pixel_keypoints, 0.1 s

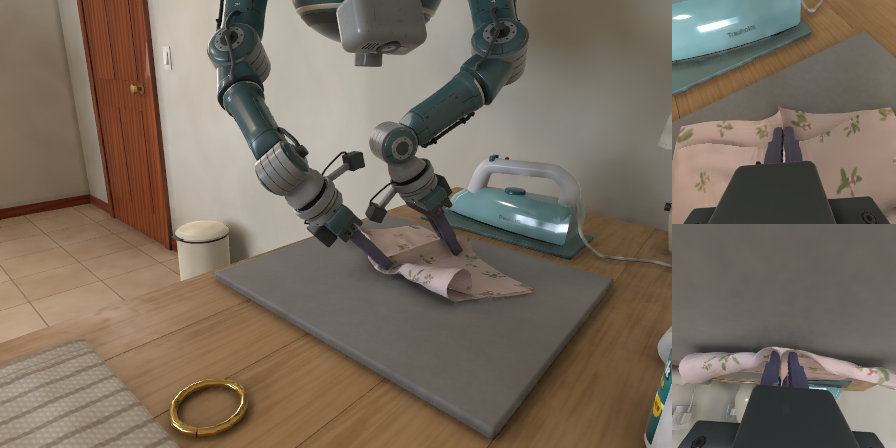R 73 58 710, 64 58 51, -41 -31 86, 10. L 205 39 770, 52 70 49, 39 31 -87, 2. Camera 318, 2 -94 -33

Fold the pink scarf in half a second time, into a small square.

R497485502548557504540547498 L586457504618534507612530501
